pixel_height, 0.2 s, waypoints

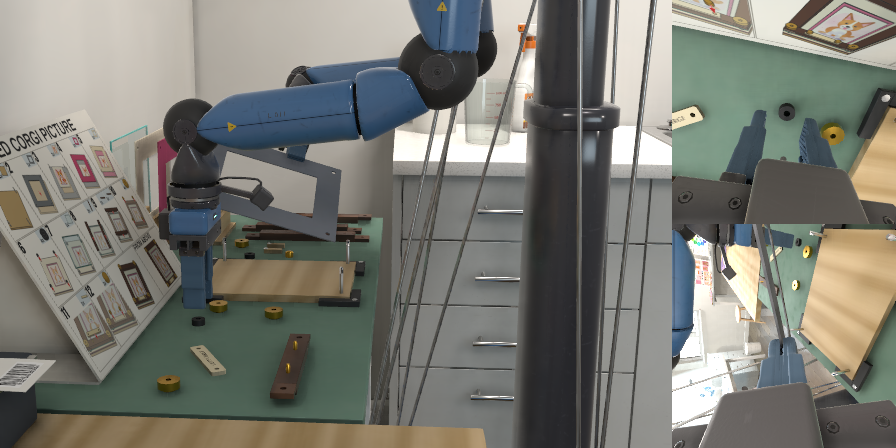R -65 239 1478, -5 43 -90, -31 85 42, 1. L -184 375 1167, 0 100 0, 7 0 100, 34. Base. Camera 418, 0 23 97, 100 0 0

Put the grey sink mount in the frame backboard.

R300174152486504488499 L197293043 B500500500
